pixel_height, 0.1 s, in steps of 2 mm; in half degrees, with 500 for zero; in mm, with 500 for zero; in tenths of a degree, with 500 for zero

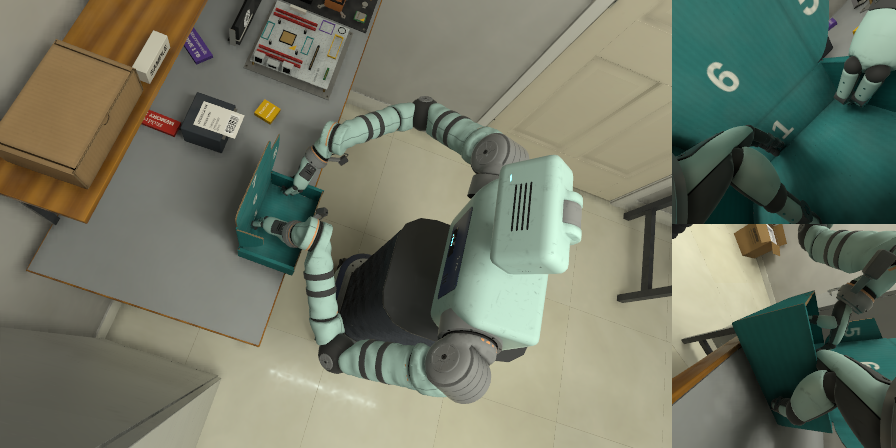R 75 1122 453, -48 87 10, -34 -8 -94, 3, tips 9 32 103, 17 48 104, 5 49 104. L 39 1115 319, -1 100 8, 94 4 -33, 81, tips 12 10 103, 18 -89 104, 3 -86 106. Base. Camera 1961, 18 94 29, 98 -19 0

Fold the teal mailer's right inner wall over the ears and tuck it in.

R278187419500499501497t506524488i500485493m500491497 L263232422500498500500t500500500i500500500m500494499 B500500500
